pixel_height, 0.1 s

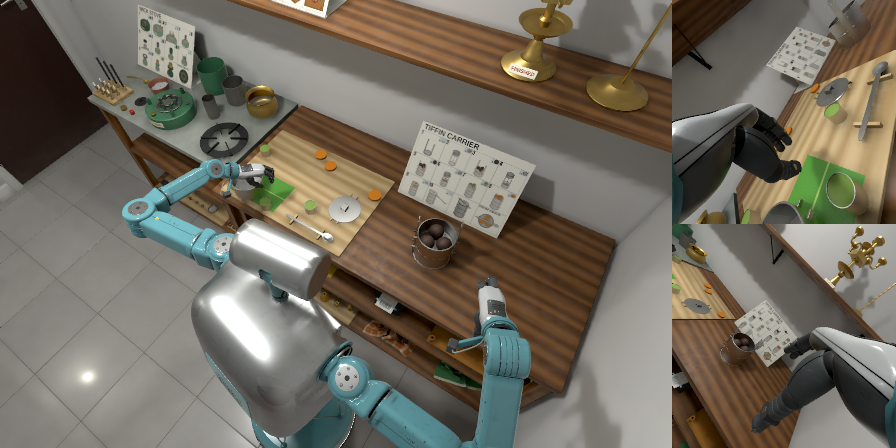R 286 878 349, 7 96 25, 24 -26 93, 96, tips 15 -12 123, 21 106 124, 4 106 125. L -321 1154 977, 25 94 22, -89 31 -34, 26, tips 15 -26 124, 21 -67 125, 4 -67 125. Base. Camera 1296, -4 83 56, 100 5 0

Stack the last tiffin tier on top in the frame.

R479308417 L252180131497497498500t500501500i500500500m500500500 B500500500
